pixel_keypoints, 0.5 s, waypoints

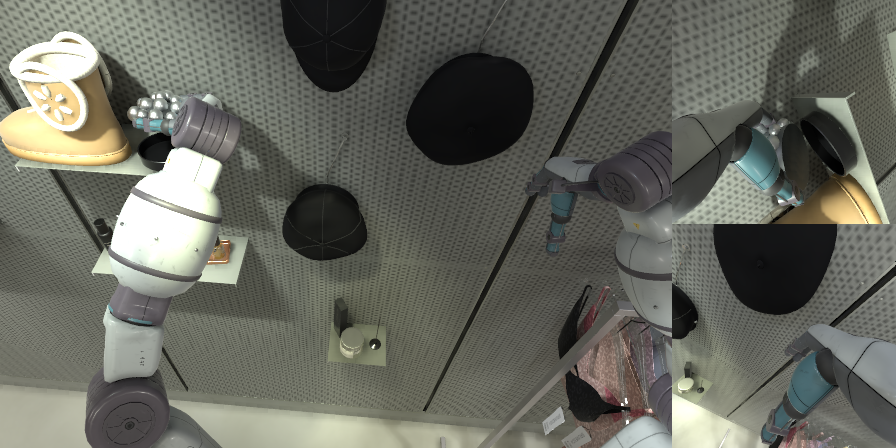R 385 -15 817, -2 64 77, 8 -76 64, 119, tips 21 -14 152, 30 130 154, 6 130 155. L -332 -215 871, -87 -18 46, -49 46 -75, 96, tips 22 0 155, 29 -120 155, 6 -113 154. Camera 2473, 2 -66 -75

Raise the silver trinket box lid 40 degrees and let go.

R732415500714531499698447500t500500500 L378340501311345506350326495t500479502i499516502m500502500
